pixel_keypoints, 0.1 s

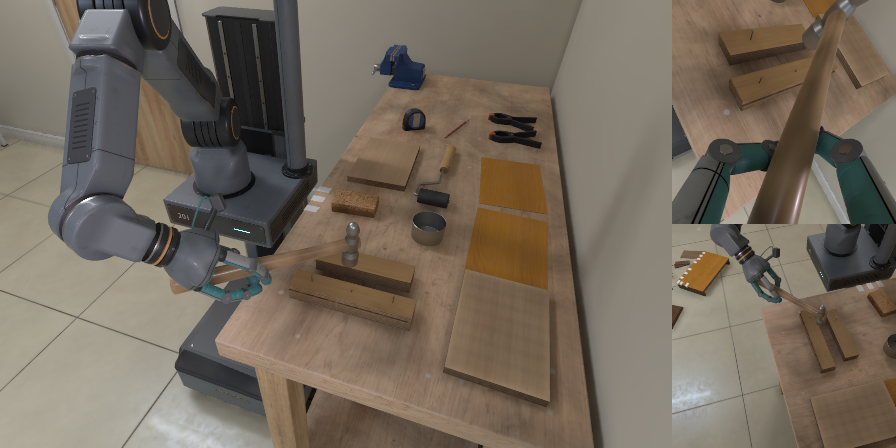R -131 91 671, 71 38 59, 31 59 -74, 4, tips 0 2 137, 12 9 149, -11 6 148. Camera 1502, 0 -77 -63

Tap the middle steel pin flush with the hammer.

R358539509431563480432572483t500507493i496490496m502499498
